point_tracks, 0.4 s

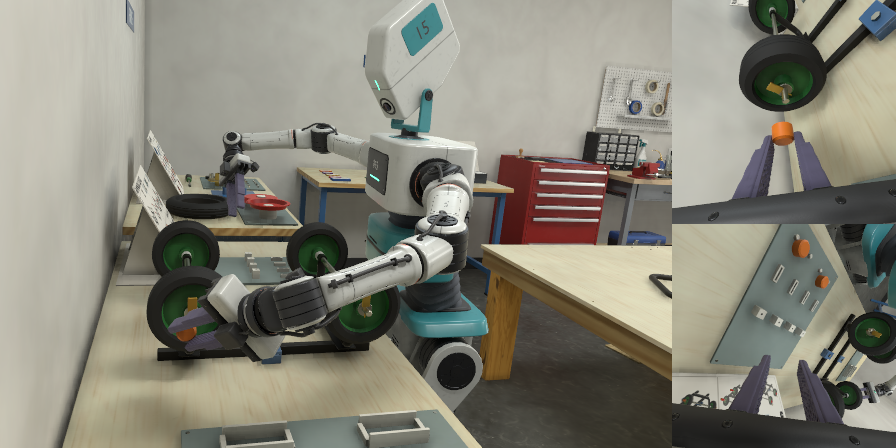R -307 -48 1810, 13 85 -50, 58 -48 -66, 41. L -239 176 938, -74 28 61, 56 75 34, 31. Base. Camera 533, 8 -97 -22
0: (233.8, 175.9, 1.871)
1: (230.9, 212.4, 1.830)
2: (240.2, 202.6, 1.790)
10: (232.9, 320.1, 0.864)
11: (195.4, 344.0, 0.946)
12: (174.8, 322.2, 0.929)
base: (0.000, 0.000, 0.000)

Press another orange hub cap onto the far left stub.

0: (233.8, 175.8, 1.871)
1: (230.9, 212.2, 1.830)
2: (240.1, 202.5, 1.790)
10: (233.7, 325.9, 0.875)
11: (190.6, 343.1, 0.951)
12: (182.2, 334.3, 0.944)
